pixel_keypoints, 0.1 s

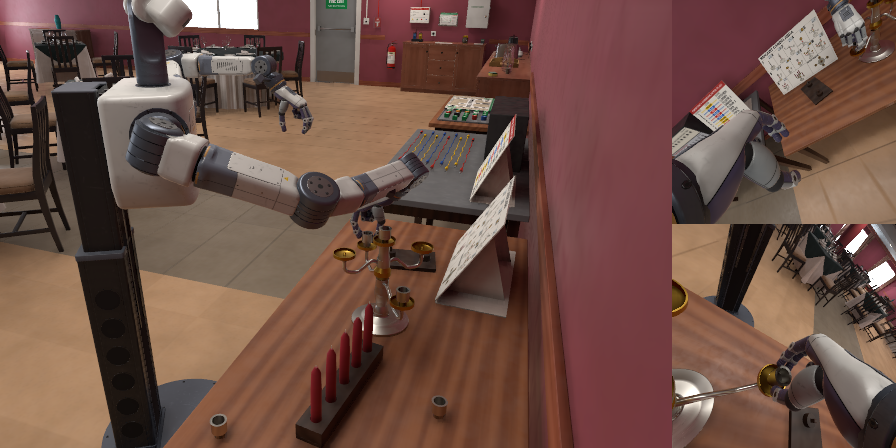R 87 29 1408, -2 92 40, -90 -19 39, 29, tips 15 25 124, 23 69 125, 7 69 125, -10 40 66, -21 39 60. L -140 -319 1715, -2 92 40, -97 -11 21, 55, tips 15 -12 125, 24 -82 125, 6 -82 126, -10 -40 66, -21 -39 59. Base. Camera 769, 2 -92 -40

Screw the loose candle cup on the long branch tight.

R532453499538517500524511499t500504500i500496500m500496500l500500500 L457302499445355500469358499t500500500r500500500l500500499 B500500500
